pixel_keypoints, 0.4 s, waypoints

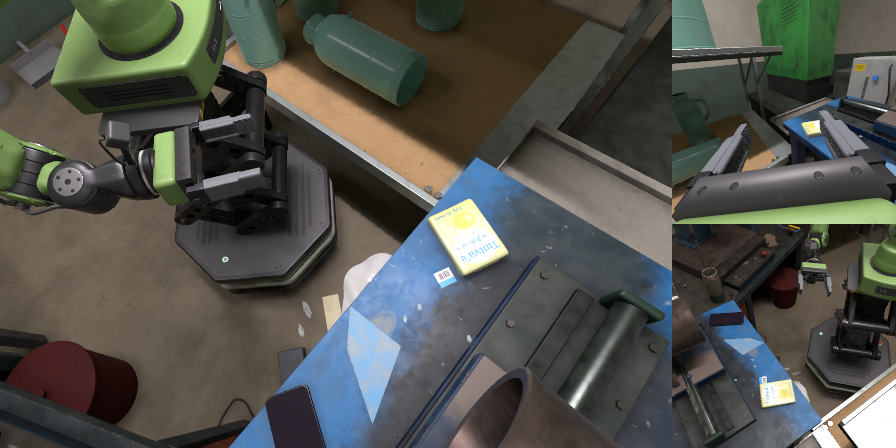R -120 -102 510, 97 -24 6, 24 82 -52, 94. Camera 644, -11 -40 -91

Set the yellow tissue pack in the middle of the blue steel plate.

R343414511426353511432443514
